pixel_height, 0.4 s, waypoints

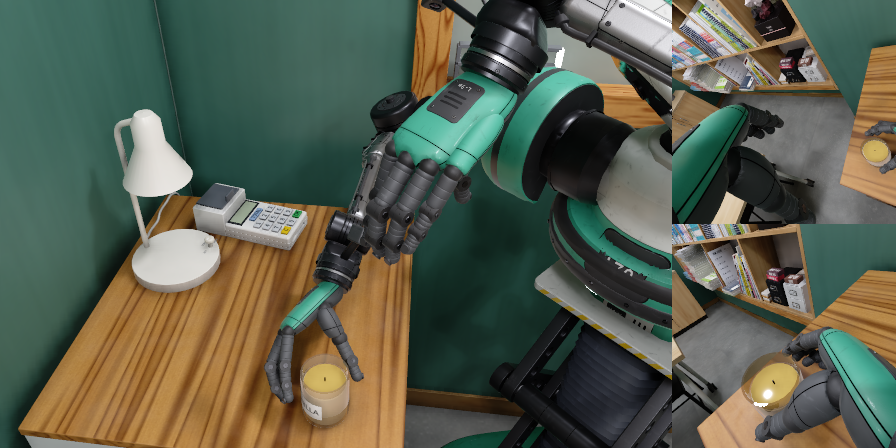R -24 653 497, 27 62 -74, -94 0 -35, 86, tips 15 -2 126, 21 98 126, 4 100 125, -12 100 122, -28 100 105. L 78 331 444, 0 100 0, 79 0 61, 96, tips 15 12 123, 21 -106 124, 4 -106 125, -13 -107 122, -28 -104 102. Camera 707, 0 61 79, 100 1 0

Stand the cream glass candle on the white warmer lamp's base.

R322387049500500500504t500496499i500502499m500499500r500500500l500499500 L419213377
